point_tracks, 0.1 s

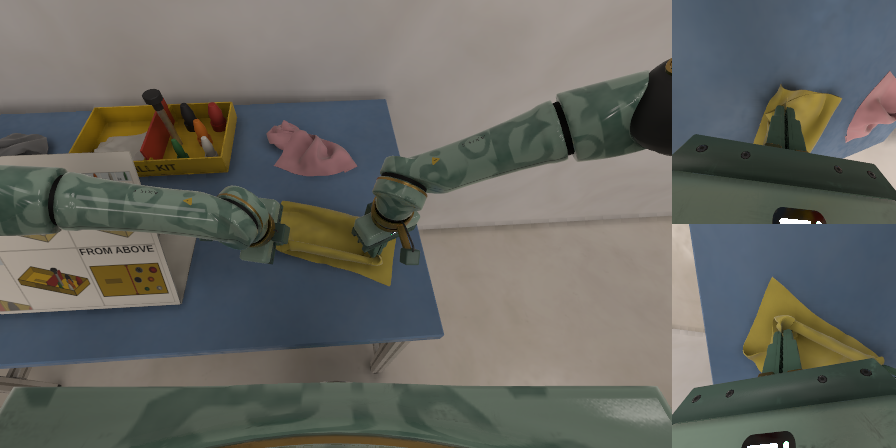R 80 53 625, -9 54 84, -87 37 -33, 2. L -121 32 640, 11 19 98, 15 -97 17, 2. Base. Head 0 57. Camera 593, 0 -54 -84
0: (387.6, 216.6, 0.525)
1: (378.3, 247.0, 0.629)
2: (369.6, 251.1, 0.622)
10: (256.6, 228.4, 0.523)
11: (278.1, 233.0, 0.642)
12: (276.2, 243.3, 0.638)
base: (0.000, 0.000, 0.000)
head: (-0.001, 0.998)

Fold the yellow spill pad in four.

0: (388.0, 214.9, 0.523)
1: (378.6, 245.8, 0.627)
2: (370.4, 249.7, 0.621)
10: (256.2, 226.6, 0.521)
11: (277.6, 232.0, 0.640)
12: (275.9, 241.4, 0.636)
